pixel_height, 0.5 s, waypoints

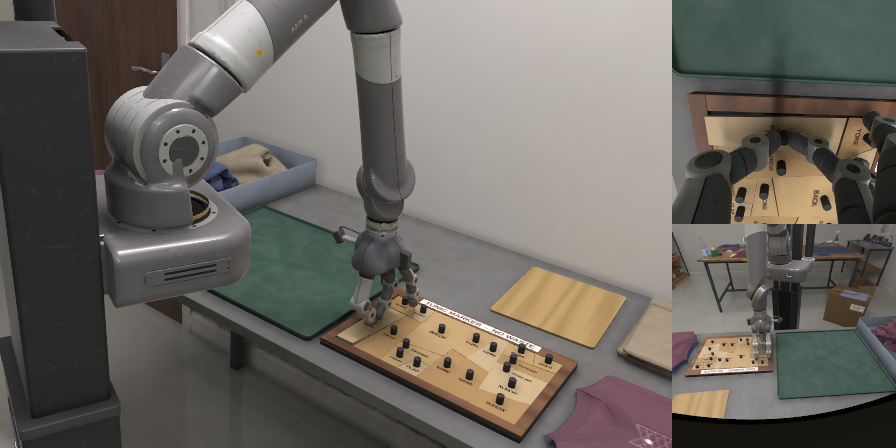R 127 670 1123, 3 100 3, 60 -5 80, 7, tips 0 -16 175, 30 95 176, 0 15 178, -30 94 176. Base. Camera 713, 3 40 92, 100 -8 0

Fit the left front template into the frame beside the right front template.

R374308050500500500493t500510496i500500500m500481492r500500500 B500500500
